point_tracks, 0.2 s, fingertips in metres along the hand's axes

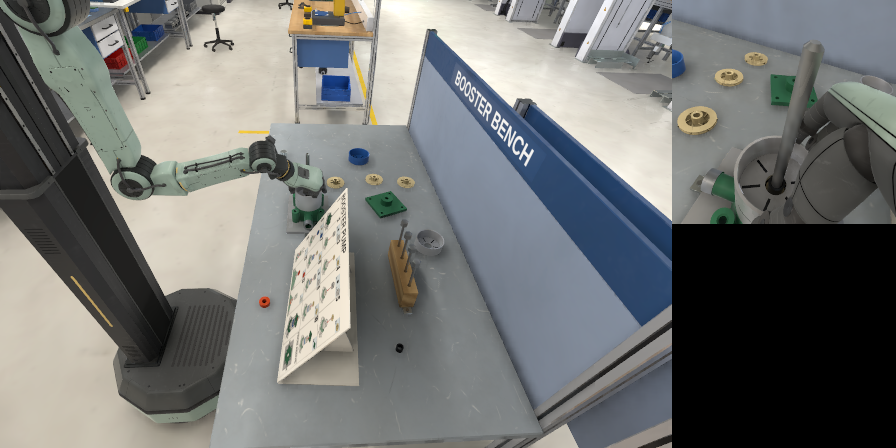R -94 -117 1132, -7 37 93, 100 -1 8, 60, tips 18 3 149, 20 111 152, 8 54 75, -13 52 67. Base. Camera 808, 4 -73 -68
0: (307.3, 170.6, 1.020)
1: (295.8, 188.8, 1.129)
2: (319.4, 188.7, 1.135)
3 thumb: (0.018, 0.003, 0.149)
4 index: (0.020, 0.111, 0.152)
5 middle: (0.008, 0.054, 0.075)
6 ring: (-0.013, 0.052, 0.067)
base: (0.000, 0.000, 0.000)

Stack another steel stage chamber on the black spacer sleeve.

0: (307.4, 170.7, 1.021)
1: (298.1, 188.8, 1.129)
2: (317.2, 188.7, 1.134)
3 thumb: (0.019, 0.006, 0.150)
4 index: (0.020, 0.115, 0.151)
5 middle: (0.008, 0.053, 0.082)
6 ring: (-0.013, 0.050, 0.071)
